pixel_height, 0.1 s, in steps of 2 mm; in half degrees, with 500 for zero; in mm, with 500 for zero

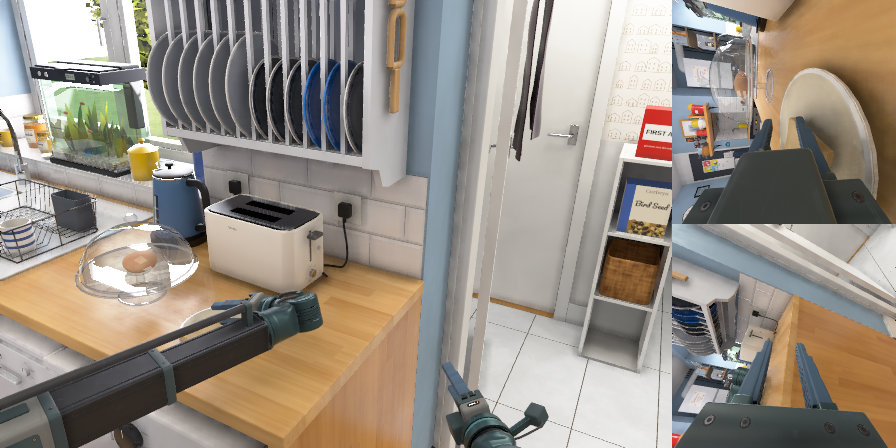R 198 596 730, -11 13 99, 29 95 -9, 34. L -256 642 1010, -81 33 48, 38 93 1, 34. Camera 1592, 0 39 92, 100 0 0

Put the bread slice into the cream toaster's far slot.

R451379498500500500500 L216317475500500500501
